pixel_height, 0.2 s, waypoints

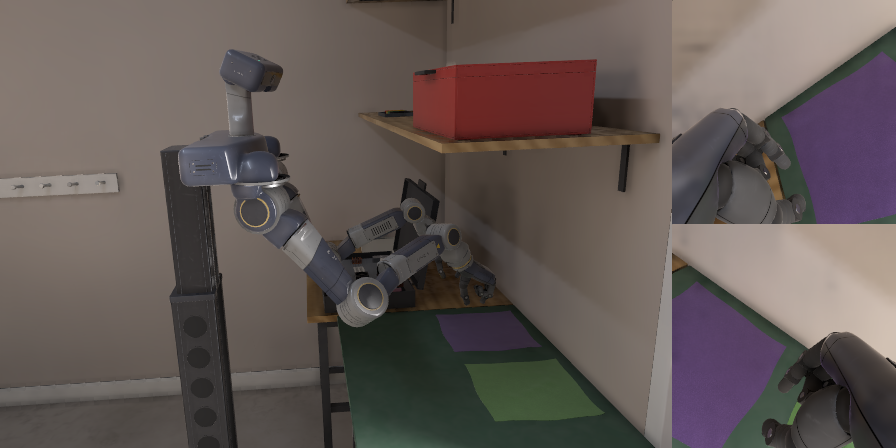R 355 562 1317, -4 98 17, 98 0 18, 16, tips 15 25 124, 15 69 125, 6 44 74, -10 40 66, -21 39 59. L 332 562 1525, 0 100 -1, -99 0 -11, 15, tips 15 -26 124, 15 -69 126, 7 -44 74, -10 -40 66, -21 -39 60. Base. Camera 721, -1 25 97, 100 4 0

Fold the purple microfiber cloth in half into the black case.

R482297160500504500501t500500500i501500500m500500500r500500500l500500500 L459271159500503499501t500501501i501500500m500500500r500500500l500500499 B500500500
